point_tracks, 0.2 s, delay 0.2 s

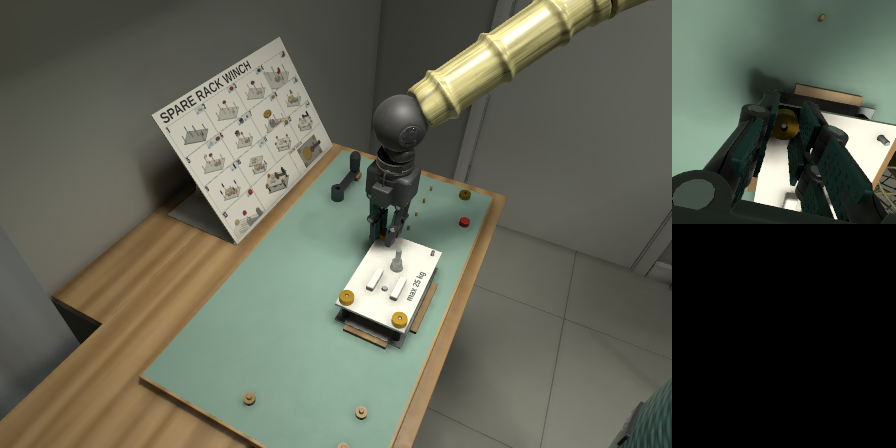R 96 10 879, -2 73 68, 84 38 -38, 20. Camera 701, 2 -72 -69
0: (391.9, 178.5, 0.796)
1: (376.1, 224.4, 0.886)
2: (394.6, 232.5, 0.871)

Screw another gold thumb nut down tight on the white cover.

0: (392.3, 178.2, 0.795)
1: (379.0, 224.3, 0.885)
2: (392.3, 232.2, 0.870)
